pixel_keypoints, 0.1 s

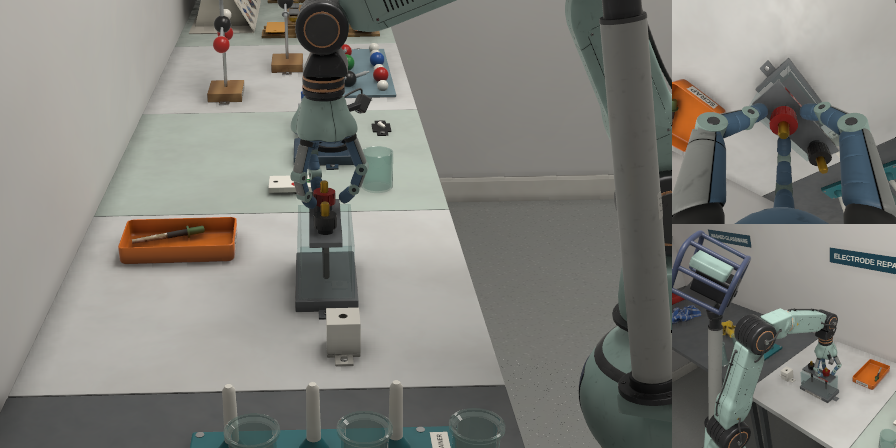R -17 -47 1483, 0 91 42, 36 39 -85, 44, tips 0 -30 146, 25 15 146, -26 15 146. Base. Camera 706, -1 -91 -41

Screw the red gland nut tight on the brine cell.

R487336500481441498494462502t500505500i497498500m504498500 B500500500
